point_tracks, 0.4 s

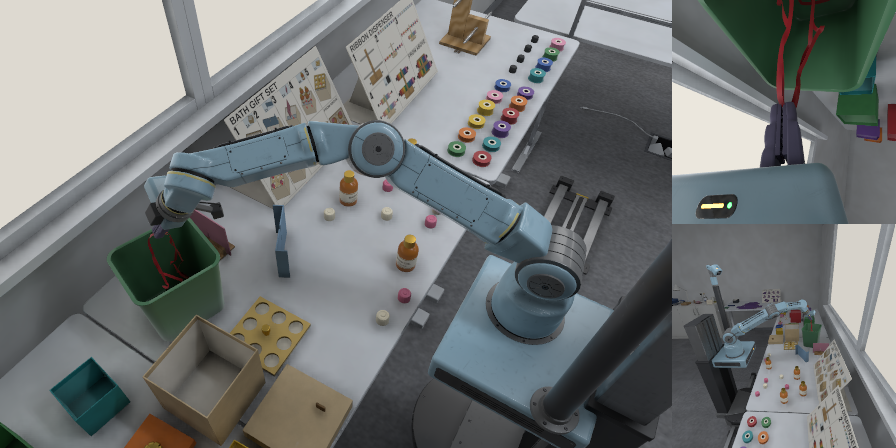R -358 14 1037, -54 50 67, 46 85 -26, 0. Base. Camera 1093, 1 -65 -76
0: (178.0, 198.1, 0.957)
1: (156.1, 225.7, 1.040)
2: (159.8, 234.1, 1.035)
base: (0.000, 0.000, 0.000)

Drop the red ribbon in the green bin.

0: (173.7, 210.5, 0.984)
1: (158.8, 235.3, 1.077)
2: (166.8, 251.8, 1.064)
